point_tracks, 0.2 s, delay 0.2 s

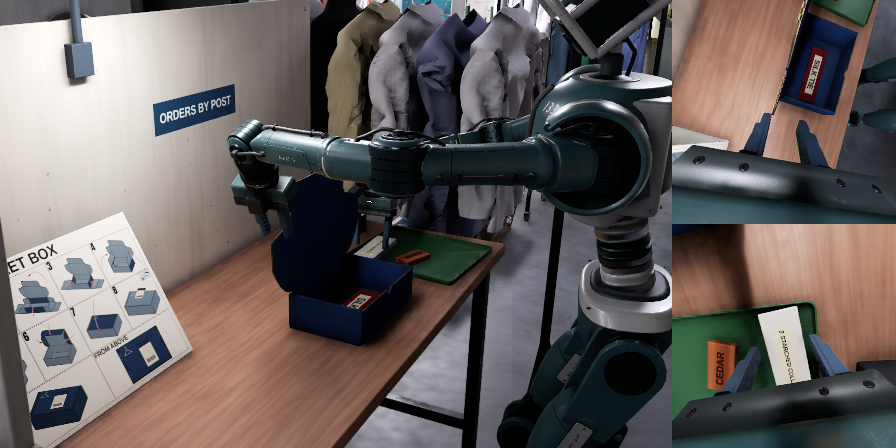R 89 47 1939, -7 99 16, -90 -13 42, 68. L -113 9 1438, 16 71 68, 92 14 -36, 36. Base. Camera 738, 1 -94 -34
0: (373.7, 194.7, 1.920)
1: (386.0, 243.7, 1.920)
2: (354.2, 238.8, 1.957)
10: (261.1, 179.9, 1.357)
11: (288.7, 229.7, 1.428)
12: (262.3, 225.6, 1.449)
base: (0.000, 0.000, 0.000)

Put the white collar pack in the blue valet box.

0: (373.3, 202.5, 1.927)
1: (382.1, 251.0, 1.931)
2: (356.5, 246.7, 1.961)
10: (261.2, 180.0, 1.356)
11: (288.8, 229.8, 1.428)
12: (262.4, 225.6, 1.448)
